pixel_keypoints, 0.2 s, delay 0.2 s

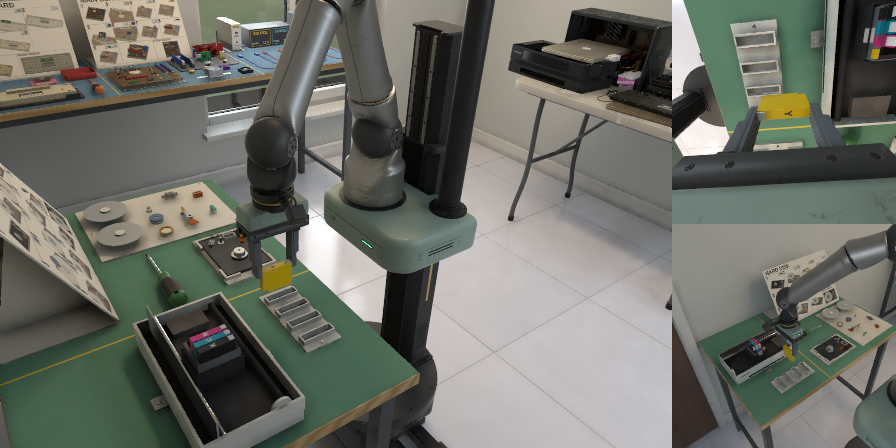R -106 69 941, -3 86 52, -82 27 -50, 56. Camera 677, 3 -85 -52

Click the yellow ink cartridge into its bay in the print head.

R392469408416559413378579415
